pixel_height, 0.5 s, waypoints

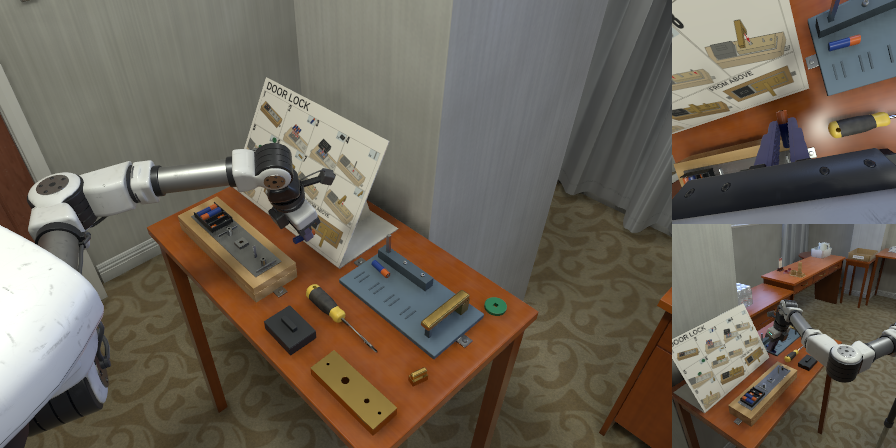R -93 754 853, 16 95 28, 60 14 -79, 13. Base. Camera 865, -2 65 76, 100 4 0

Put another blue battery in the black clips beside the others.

R231208106509494506487 B500500500
